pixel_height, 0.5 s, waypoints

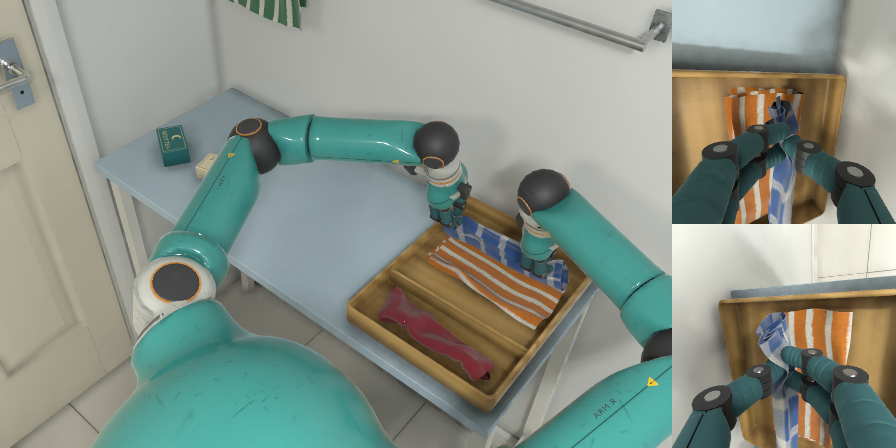R 366 843 816, 27 91 31, -60 41 -69, 0, tips 0 -8 147, 12 5 148, -12 5 148. L 227 842 937, 28 91 32, 60 -42 68, 0, tips 0 7 147, 12 -3 147, -12 -5 148. Base. Camera 966, 1 68 73, 100 -1 0

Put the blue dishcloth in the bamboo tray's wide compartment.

R556196291500500500500t500517491i500487494m500485493 L455148292500500500500t500484492i500513494m500515493 B500500500
